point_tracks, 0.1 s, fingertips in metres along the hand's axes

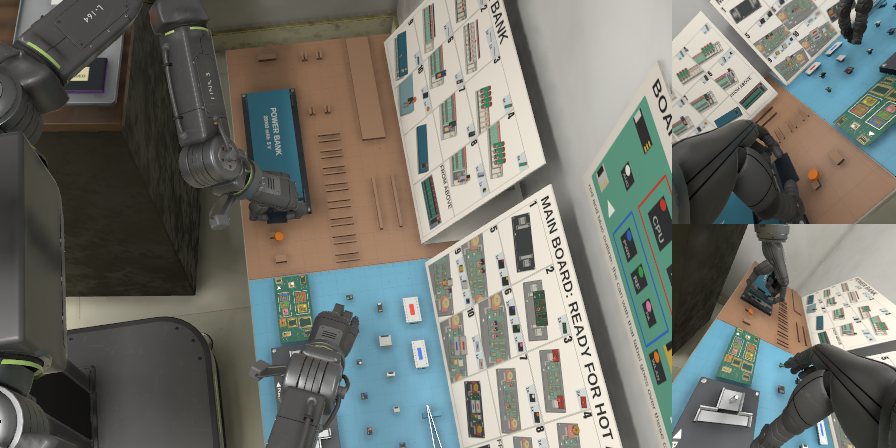R -19 185 1238, -1 39 92, 28 -88 38, 81, tips 13 -10 103, 18 89 104, 3 90 105, -10 90 102, -24 88 86. L -96 -9 1352, -5 43 90, -99 6 -9, 18, tips 14 -17 91, 14 -59 91, 5 -38 54, -8 -36 48, -18 -34 44. Base. Camera 2140, 1 -40 -92
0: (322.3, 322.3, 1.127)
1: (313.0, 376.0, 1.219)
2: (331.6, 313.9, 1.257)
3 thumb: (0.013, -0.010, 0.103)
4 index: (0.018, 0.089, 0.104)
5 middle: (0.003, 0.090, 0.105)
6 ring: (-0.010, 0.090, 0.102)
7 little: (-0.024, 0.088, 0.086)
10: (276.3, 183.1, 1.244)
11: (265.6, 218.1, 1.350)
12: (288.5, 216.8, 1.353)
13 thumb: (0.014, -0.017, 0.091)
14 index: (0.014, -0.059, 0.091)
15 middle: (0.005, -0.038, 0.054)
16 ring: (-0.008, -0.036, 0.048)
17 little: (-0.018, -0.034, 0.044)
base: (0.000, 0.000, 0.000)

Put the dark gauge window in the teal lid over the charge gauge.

0: (322.0, 321.6, 1.128)
1: (312.8, 375.3, 1.219)
2: (331.4, 313.3, 1.257)
6 ring: (-0.011, 0.090, 0.102)
10: (274.3, 146.6, 1.270)
11: (266.4, 186.3, 1.374)
12: (279.9, 185.2, 1.377)
13 thumb: (0.014, -0.020, 0.089)
14 index: (0.015, -0.054, 0.090)
16 ring: (-0.008, -0.035, 0.048)
